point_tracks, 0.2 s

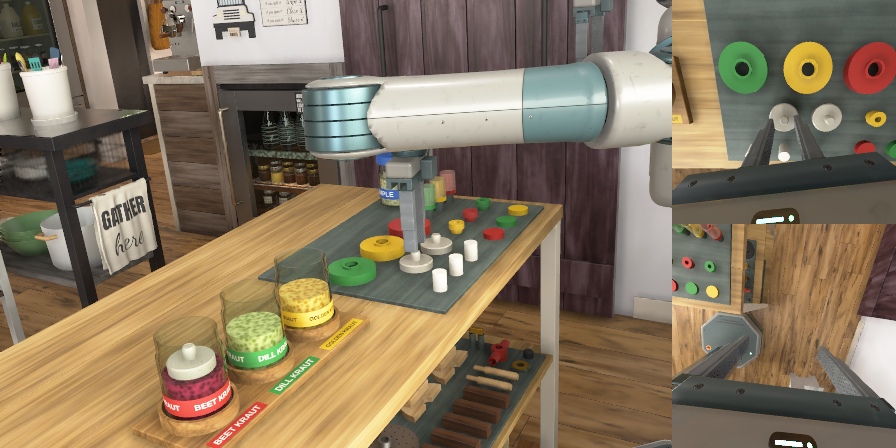R 586 -363 1592, 10 94 33, 53 -34 78, 128. L 145 30 1267, 10 94 34, 40 -35 85, 36. Base. Camera 532, -10 -94 -34
0: (589.6, 12.2, 1.552)
1: (580.3, 71.4, 1.534)
2: (595.8, 61.3, 1.650)
10: (409.9, 177.0, 1.227)
11: (418.3, 234.0, 1.291)
12: (409.0, 245.2, 1.243)
base: (0.000, 0.000, 0.000)

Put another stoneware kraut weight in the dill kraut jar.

0: (589.5, 12.3, 1.552)
1: (580.3, 71.4, 1.534)
2: (595.8, 61.3, 1.650)
10: (409.9, 186.0, 1.232)
11: (418.2, 242.3, 1.297)
12: (409.0, 253.7, 1.249)
